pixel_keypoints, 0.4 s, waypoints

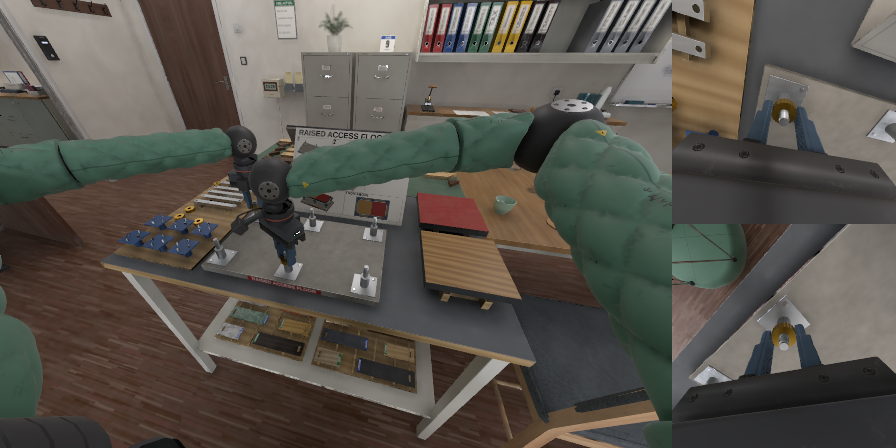R -124 82 562, 0 80 60, -74 -41 54, 30. L -271 -63 755, -1 80 60, 98 12 -14, 30. Base. Camera 454, 0 -80 -60

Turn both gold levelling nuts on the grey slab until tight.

R443489500451556496449539503 L411422502423475493416469510 B500500500
